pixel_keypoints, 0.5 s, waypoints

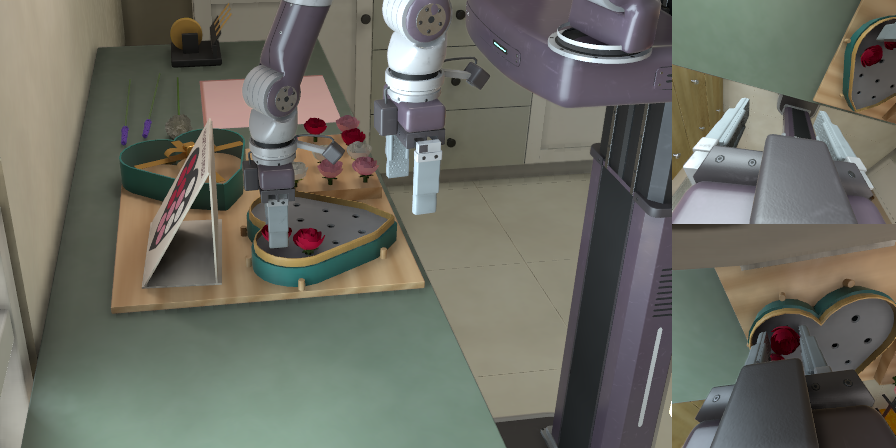R -89 10 1416, 0 87 49, -15 -48 86, 43. L 94 -49 1184, 0 87 49, -26 -47 84, 94. Base. Camera 769, 1 -88 -48

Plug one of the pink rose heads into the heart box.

R443349497447474496443444499 L577307500560412500589470500 B500500500
